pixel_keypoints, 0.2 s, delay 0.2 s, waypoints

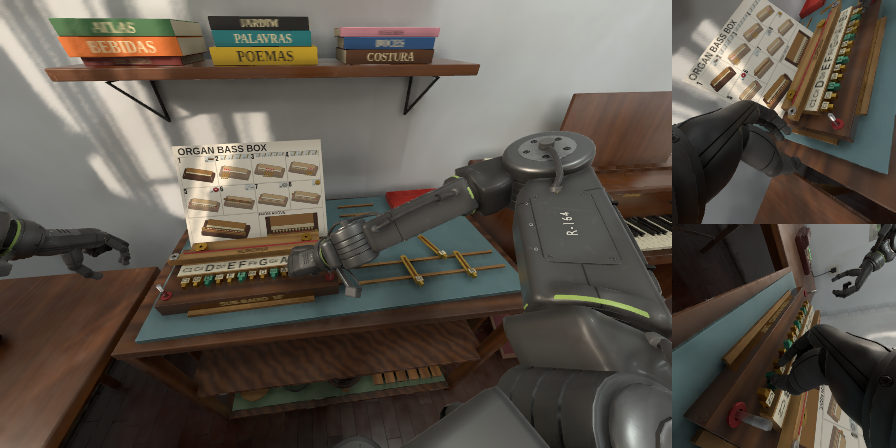R -74 116 536, -7 35 93, -99 9 -11, 6, tips 12 27 104, 13 53 105, 6 37 63, -8 34 56, -18 33 50. L -467 89 464, 0 76 65, -49 56 -67, 32, tips 12 -17 104, 20 -62 105, 5 -61 105, -8 -34 55, -18 -32 50. Base. Head -24 40. Camera 520, 0 -76 -64

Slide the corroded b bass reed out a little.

R464557516472571512465572514t500500500i499500500m500500500r500500500l501500500 L229496498261574503287551494t500500500m500501500r500500500l501500500 B500500500 E505499
